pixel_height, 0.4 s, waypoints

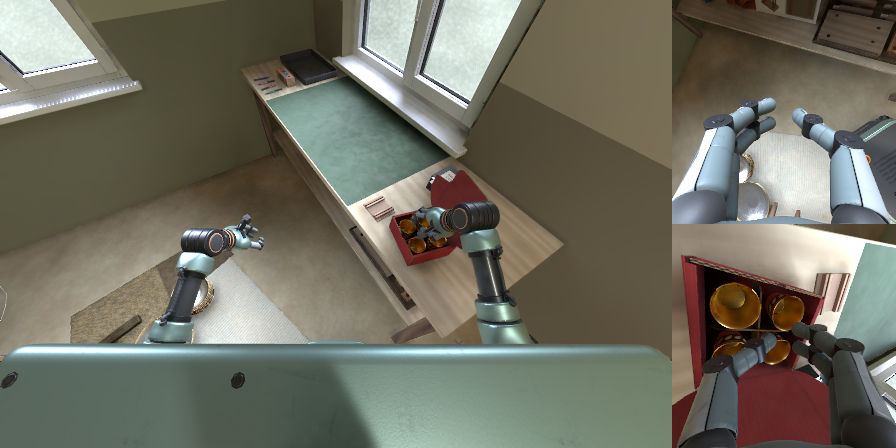R 272 620 385, -14 88 45, -53 -45 72, 17, tips 0 -17 145, 12 17 147, -12 16 146. L -279 676 377, 19 83 53, 77 21 -61, 17, tips 0 18 146, 12 -17 147, -12 -17 147. Base. Head 0 57. Camera 739, 0 85 53, 100 1 0

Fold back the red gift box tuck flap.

R420225119500505504501t500499500i500500500m500500500 L255235062500500500501t500500500i500500500m500500500 B500500500
